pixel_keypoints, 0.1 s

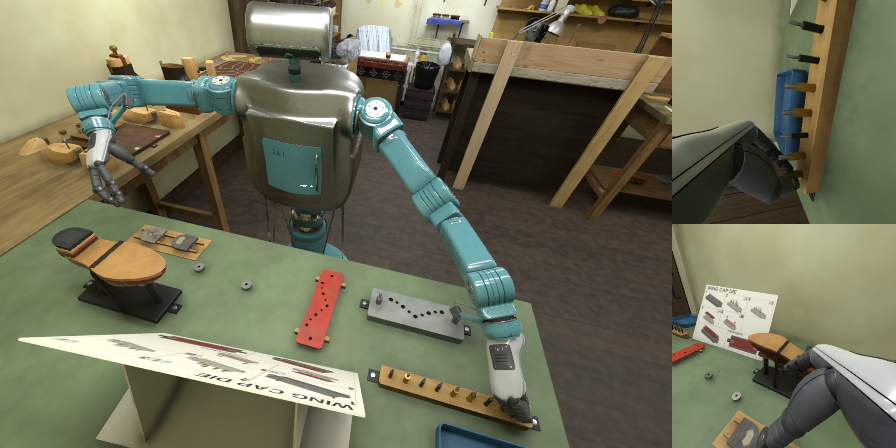R -481 -93 718, 52 70 49, -17 65 -74, 96, tips 15 -12 123, 21 106 124, 4 106 125. L 335 333 538, 54 80 25, 41 -51 76, 0, tips 15 -35 124, 16 -56 125, 6 -44 73. Base. Camera 1478, 6 -75 -66

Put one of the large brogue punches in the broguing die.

R254379500t500500500i500500500 L658706500684765503685785496t501493499i501507498m500500497
